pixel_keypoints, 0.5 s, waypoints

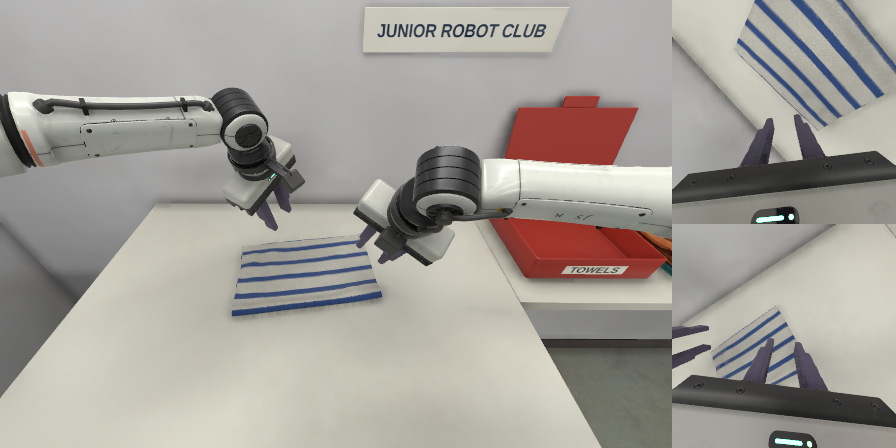R 69 46 537, -17 33 93, 81 59 -7, 38. L -120 -18 608, 2 45 89, -51 78 -38, 38. Base. Head 0 40. Camera 1249, 0 -76 -64

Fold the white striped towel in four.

R569570425527576438558581459 L486447515474499525499482508 B500500500 E500500
